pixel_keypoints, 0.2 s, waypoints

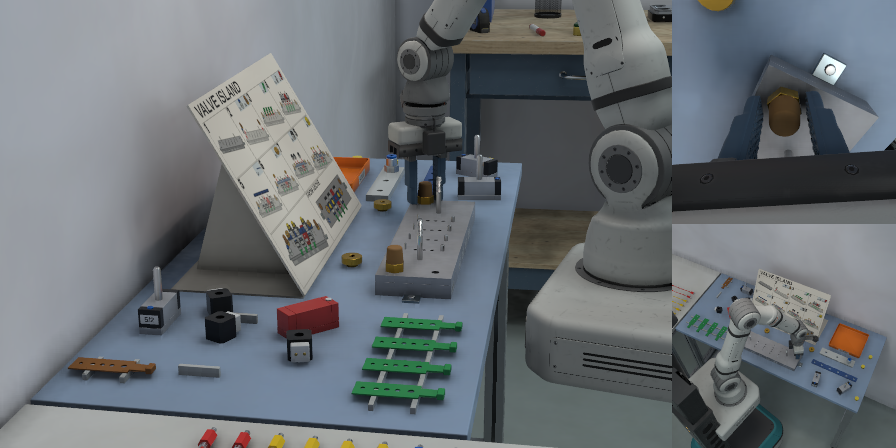R 145 -48 1827, 2 95 31, 94 -13 31, 34. Camera 566, -2 -95 -31

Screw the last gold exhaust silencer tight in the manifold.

R587348500578461494596449506
